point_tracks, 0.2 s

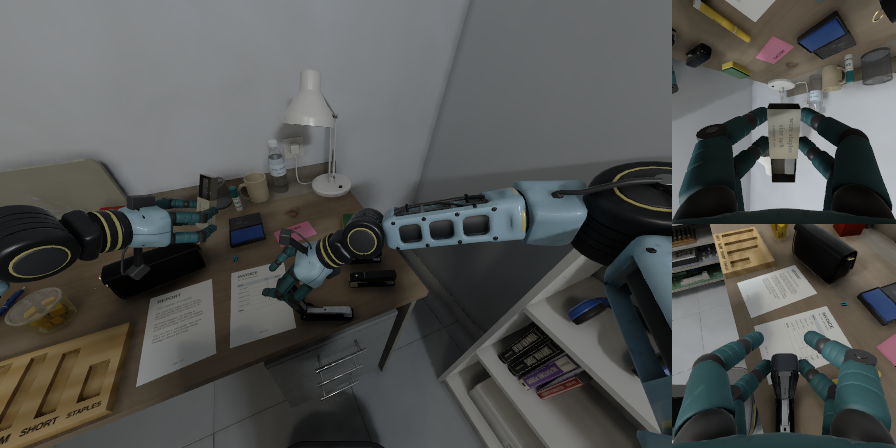R -118 120 470, -76 48 44, 0 -67 74, 41, tips 18 -29 131, 19 29 131, -19 22 133, -19 -21 133. L -271 -15 462, 37 -17 91, -90 -30 31, 29, tips 19 22 131, 19 -23 131, -19 -22 131, -19 22 131. Base. Head 0 42. Camera 543, 0 -74 -67
0: (319.9, 257.1, 0.417)
1: (274.6, 294.8, 0.448)
2: (280.3, 269.2, 0.493)
3: (0.018, -0.029, 0.131)
4: (0.019, 0.029, 0.131)
5: (-0.019, 0.022, 0.133)
6: (-0.019, -0.021, 0.133)
10: (130.8, 226.3, 0.352)
11: (192.8, 212.2, 0.470)
12: (210.1, 219.2, 0.454)
13: (0.019, 0.022, 0.131)
14: (0.019, -0.023, 0.131)
15: (-0.019, -0.022, 0.131)
16: (-0.019, 0.022, 0.131)
base: (0.000, 0.000, 0.000)
head: (0.001, 0.732)

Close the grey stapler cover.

0: (342.9, 254.7, 0.414)
1: (295.3, 293.0, 0.443)
2: (298.8, 267.3, 0.488)
3: (0.018, -0.028, 0.131)
4: (0.019, 0.028, 0.130)
5: (-0.019, 0.016, 0.131)
6: (-0.019, -0.016, 0.131)
10: (130.5, 226.5, 0.352)
11: (195.0, 213.4, 0.467)
12: (207.1, 218.3, 0.457)
13: (0.019, 0.016, 0.129)
14: (0.018, -0.014, 0.129)
15: (-0.020, -0.014, 0.129)
16: (-0.020, 0.014, 0.129)
head: (0.002, 0.732)
